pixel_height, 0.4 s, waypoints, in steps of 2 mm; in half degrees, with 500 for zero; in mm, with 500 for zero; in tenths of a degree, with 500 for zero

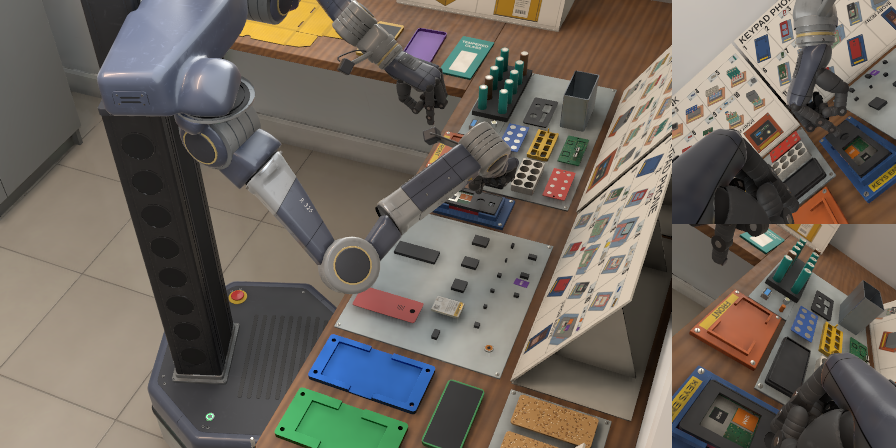R 200 1183 1320, -11 99 7, 44 -1 90, 0, tips 23 45 83, 17 51 126, 6 43 78, -10 40 68, -24 38 63. L 116 1115 1462, 27 95 -17, -81 32 50, 0, tips 21 -44 81, 17 -48 125, 6 -44 74, -10 -40 66, -22 -38 59. Base. Camera 1992, -4 69 72, 100 6 0

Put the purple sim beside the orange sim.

R490206404503504496500t499499498i501497499m500500496r500500499l501501497 L429118438t500500500i499500500m500500500r500500501l500500500
